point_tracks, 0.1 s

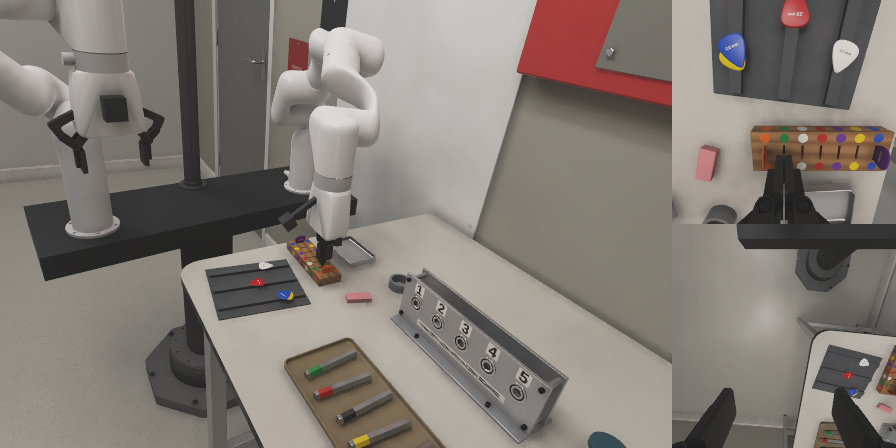R -378 -108 728, -11 88 46, 78 -21 59, 89. L -24 54 910, -11 88 47, -50 -45 73, 1. Camera 537, 11 -88 -46
0: (104.4, 87.8, 0.673)
1: (77.9, 163.8, 0.696)
2: (147.3, 156.0, 0.760)
10: (329.8, 197.4, 0.854)
11: (321.4, 245.7, 0.918)
12: (326.2, 250.6, 0.902)

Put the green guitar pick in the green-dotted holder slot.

10: (329.4, 200.0, 0.857)
11: (321.3, 248.2, 0.920)
12: (325.8, 252.8, 0.906)
